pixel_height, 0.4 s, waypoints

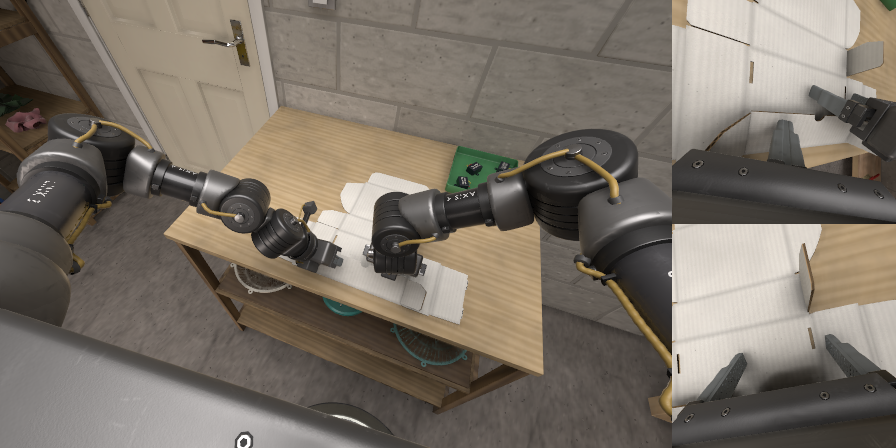R 143 644 384, 18 88 44, 93 0 -37, 110. L 3 629 377, 54 82 21, 77 -39 -50, 0. Base. Head 15 52. Camera 662, 0 79 61, 100 0 0

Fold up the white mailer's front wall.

R392263007497499501501 L337260023499499502500 B500500501
